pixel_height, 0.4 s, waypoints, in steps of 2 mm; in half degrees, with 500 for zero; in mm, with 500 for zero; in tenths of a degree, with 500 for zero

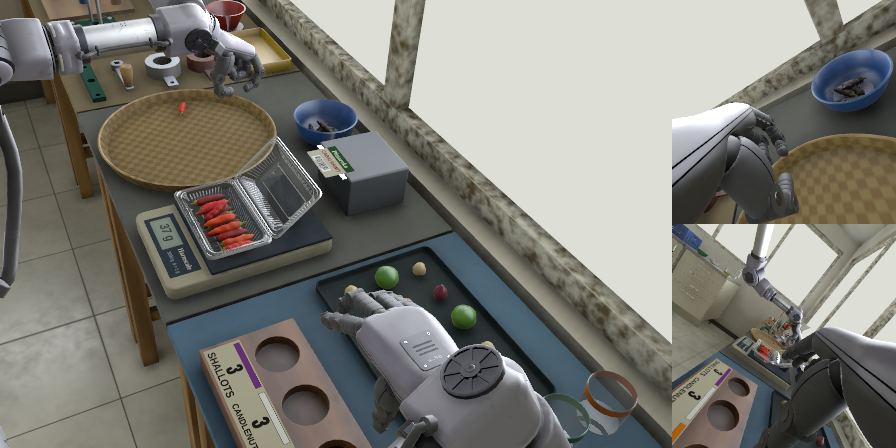R 59 545 410, -24 86 44, -40 -50 76, 96, tips 15 -12 123, 26 105 124, 5 106 125, -16 106 122, -40 102 103. L -145 625 1089, 0 100 1, -68 1 -73, 10, tips 15 -29 108, 22 -64 110, 5 -43 74, -11 -40 66, -27 -38 59. Base. Camera 1432, 4 65 76, 100 -6 0

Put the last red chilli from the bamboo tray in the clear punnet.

R358367443500500500500 L175099385499549500500t500500500i499501500m500500500r500500500l500500500 B500500500
